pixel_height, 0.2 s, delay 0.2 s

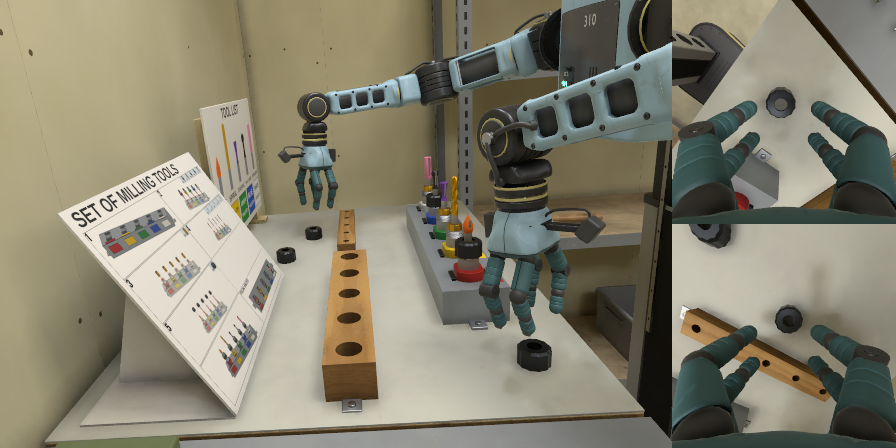R -72 283 1129, -7 100 -6, -49 2 87, 51, tips 18 -33 131, 19 33 131, -19 34 131, -19 -34 131. L 216 300 546, 6 100 -7, -76 0 -65, 51, tips 19 34 131, 19 -34 131, -19 -34 131, -19 34 131. Base. Camera 376, -3 29 96, 100 9 0

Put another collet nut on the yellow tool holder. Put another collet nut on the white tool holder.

R311216053501503503501i500501500m500500500r500500500 L533328051499494499499t500500500i500500500m500500500r500500500 B500500500
